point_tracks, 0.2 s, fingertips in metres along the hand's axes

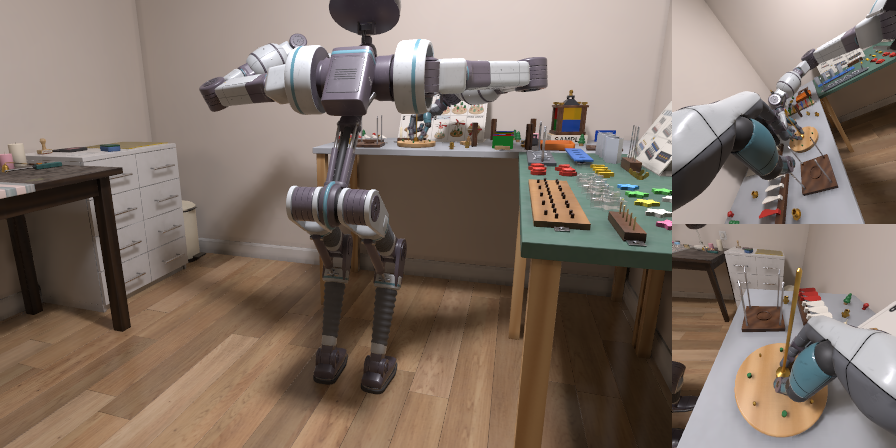R 371 -400 2182, -24 97 -9, -78 -14 61, 8, tips 22 37 152, 24 77 154, 9 54 82. L 16 -637 2136, 39 90 18, -91 35 22, 32, tips 21 -32 153, 30 -84 155, 6 -84 154. Base. Camera 1032, -2 -97 -26
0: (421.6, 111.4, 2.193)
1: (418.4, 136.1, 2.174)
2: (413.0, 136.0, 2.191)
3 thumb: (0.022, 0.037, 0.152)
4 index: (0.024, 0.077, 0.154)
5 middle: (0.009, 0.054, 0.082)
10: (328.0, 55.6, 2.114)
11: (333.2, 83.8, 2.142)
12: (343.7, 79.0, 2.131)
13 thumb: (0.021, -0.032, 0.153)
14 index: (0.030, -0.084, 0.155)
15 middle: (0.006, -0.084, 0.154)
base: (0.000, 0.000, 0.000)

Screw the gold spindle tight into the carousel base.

0: (425.3, 112.2, 2.179)
1: (417.6, 136.9, 2.174)
2: (414.8, 136.7, 2.190)
3 thumb: (0.023, 0.050, 0.149)
4 index: (0.026, 0.065, 0.151)
5 middle: (0.009, 0.054, 0.080)
10: (328.1, 55.7, 2.115)
11: (333.3, 83.8, 2.143)
12: (343.7, 79.1, 2.132)
13 thumb: (0.021, -0.031, 0.153)
